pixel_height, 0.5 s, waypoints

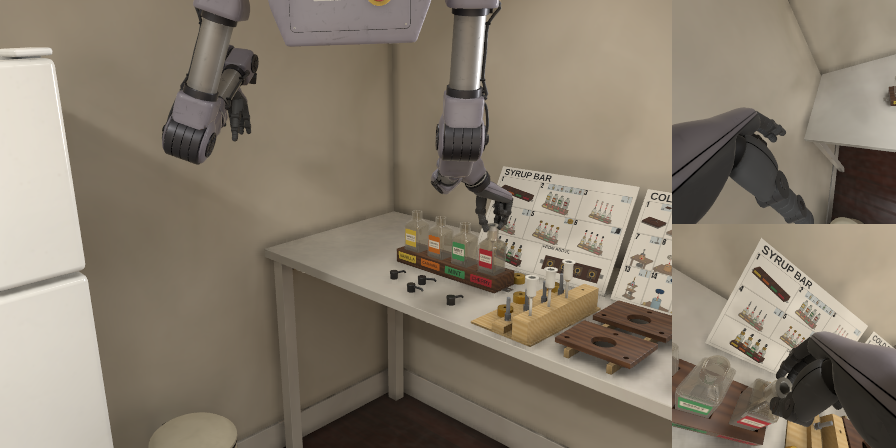R 399 532 1701, 4 100 2, 87 -4 50, 24, tips 14 27 124, 22 66 125, 5 65 124, -12 42 58, -27 39 52. L -262 267 1740, 0 100 0, -8 0 -100, 96, tips 15 12 123, 26 -105 124, 5 -106 125, -16 -106 122, -40 -102 103. Base. Camera 703, -1 29 96, 100 4 0

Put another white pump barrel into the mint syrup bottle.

R491225169500500500523t501490500i501513500m500513501r500498508l500498506 L239132436t500500500 B500500500
